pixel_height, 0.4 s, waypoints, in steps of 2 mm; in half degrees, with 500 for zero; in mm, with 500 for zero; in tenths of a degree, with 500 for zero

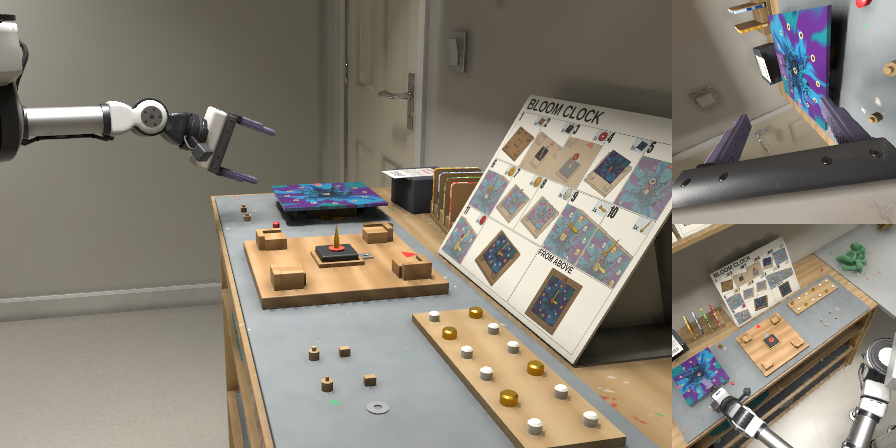R -148 228 1309, 84 37 39, -36 93 -11, 88. Base. Camera 1182, 0 27 96, 100 0 0

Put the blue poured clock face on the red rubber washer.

R259158473506500487500 B500500500
